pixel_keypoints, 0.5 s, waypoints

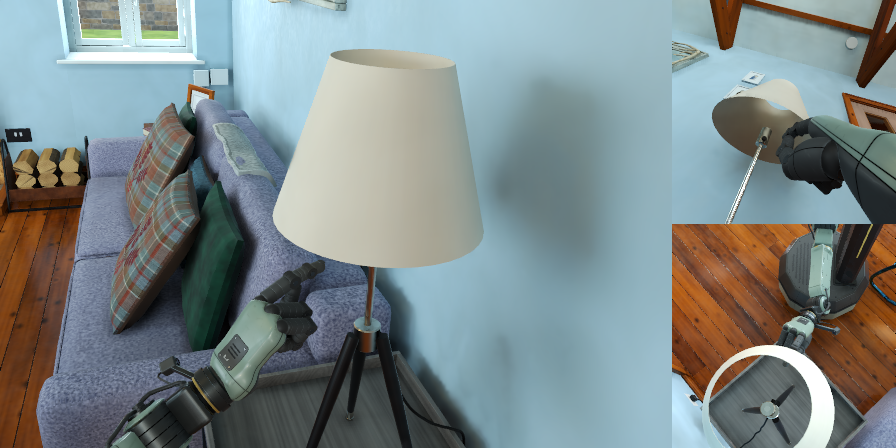R -38 136 841, 74 -10 66, 28 -85 -44, 0, tips 41 93 113, 37 131 146, 7 48 77, -13 45 71. Camera 1462, 5 -91 -42

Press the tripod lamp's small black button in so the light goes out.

R363719409440692418443676417t501500500i500500499m500500501r500500501
